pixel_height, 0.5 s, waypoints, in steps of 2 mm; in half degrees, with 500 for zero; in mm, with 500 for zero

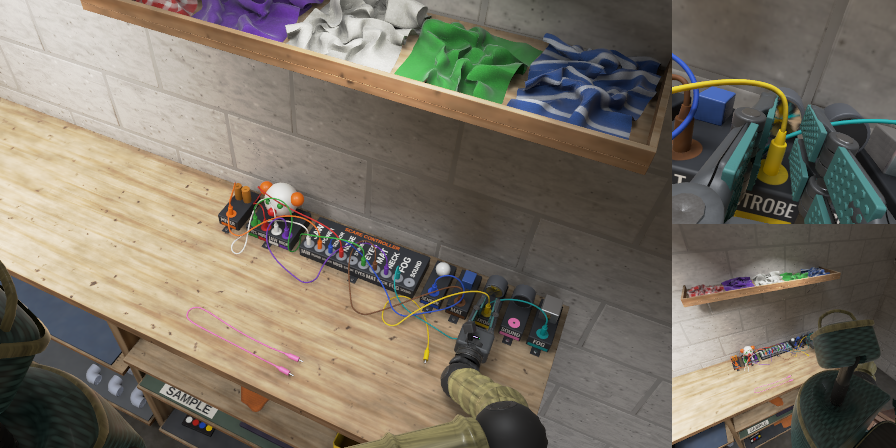R 382 1332 899, 43 1 90, 90 0 -43, 22. Camera 2249, 0 75 66, 100 0 0

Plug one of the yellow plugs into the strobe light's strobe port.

R483315465496506499500
